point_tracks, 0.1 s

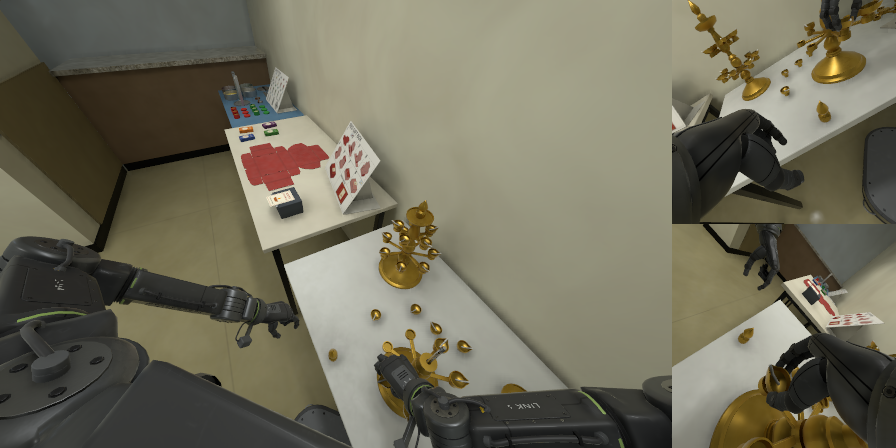R 122 368 533, 2 64 77, -48 -67 56, 30, tips 12 17 105, 20 59 105, 6 60 105, -9 36 47, -18 35 43. L -143 310 653, 10 82 56, -88 34 -34, 25, tips 13 -13 105, 13 -66 105, 5 -37 62, -9 -34 55, -18 -33 49. Base. Camera 1513, 0 -70 -72
0: (396.0, 371.3, 0.440)
1: (392.7, 389.0, 0.519)
2: (380.0, 366.8, 0.547)
3: (0.012, 0.017, 0.105)
4: (0.020, 0.059, 0.105)
5: (0.006, 0.060, 0.105)
6: (-0.009, 0.036, 0.047)
7: (-0.018, 0.035, 0.043)
10: (275.4, 304.0, 0.586)
11: (278.4, 333.3, 0.646)
12: (293.2, 325.5, 0.661)
13: (0.013, -0.013, 0.105)
14: (0.013, -0.066, 0.105)
15: (0.005, -0.037, 0.062)
16: (-0.009, -0.034, 0.055)
17: (-0.018, -0.033, 0.049)
base: (0.000, 0.000, 0.000)

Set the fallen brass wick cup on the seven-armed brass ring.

0: (395.5, 371.8, 0.444)
1: (390.4, 385.9, 0.526)
2: (381.5, 370.4, 0.546)
3: (0.014, 0.029, 0.102)
4: (0.019, 0.054, 0.104)
5: (0.005, 0.053, 0.103)
10: (275.5, 304.0, 0.586)
11: (278.4, 333.3, 0.646)
12: (293.2, 325.4, 0.661)
13: (0.013, -0.013, 0.104)
